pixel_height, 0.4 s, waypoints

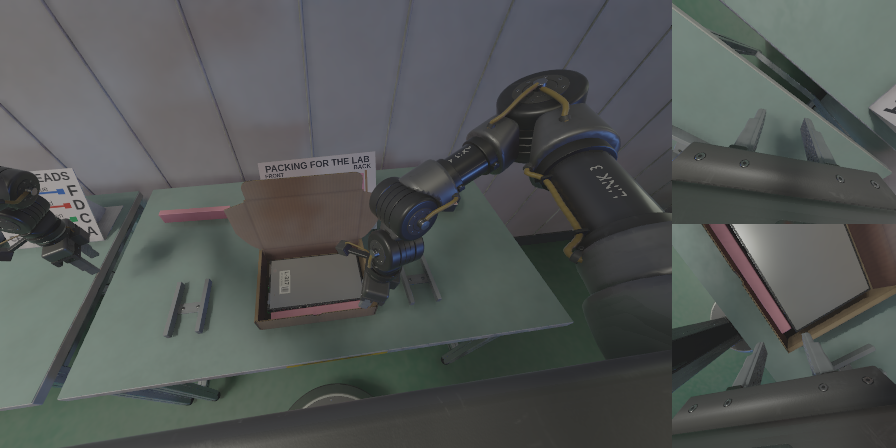R 71 571 251, -15 99 3, 21 0 98, 50. L -666 603 352, 0 100 0, -53 0 85, 50. Camera 701, 0 78 63, 100 0 0

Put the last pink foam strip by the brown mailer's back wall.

R385290147497552494500 L092261098
